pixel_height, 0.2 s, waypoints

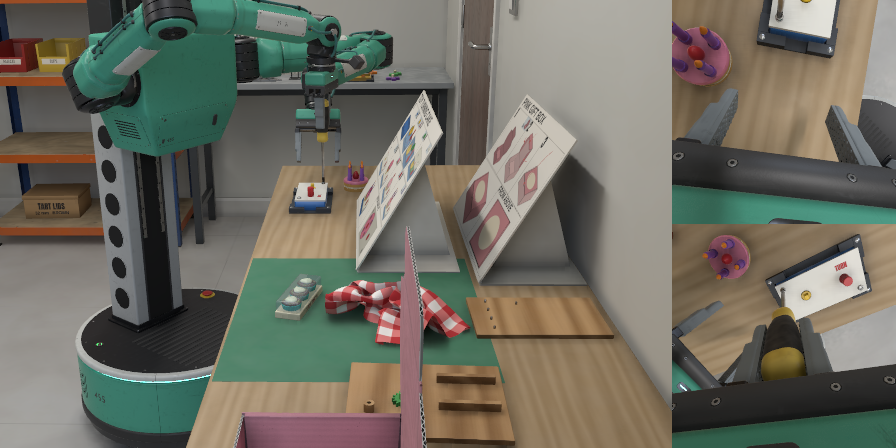R -35 401 1844, 0 100 -1, -29 0 -96, 29. L -51 514 1947, -2 87 -50, -100 0 3, 85. Base. Camera 582, 0 34 94, 100 1 0

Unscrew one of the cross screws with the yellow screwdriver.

R322122178500446501472 L317156069 B500500500
